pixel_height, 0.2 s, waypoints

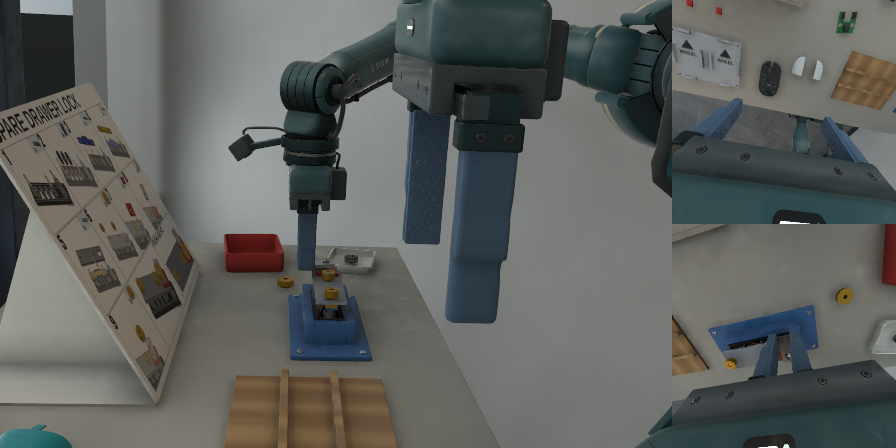R -24 285 937, 0 100 0, -7 0 100, 17. L 58 107 371, 0 100 0, -7 0 100, 110. Base. Camera 360, 1 25 97, 100 -5 0

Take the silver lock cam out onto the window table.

R305246088500500500493 B500500500
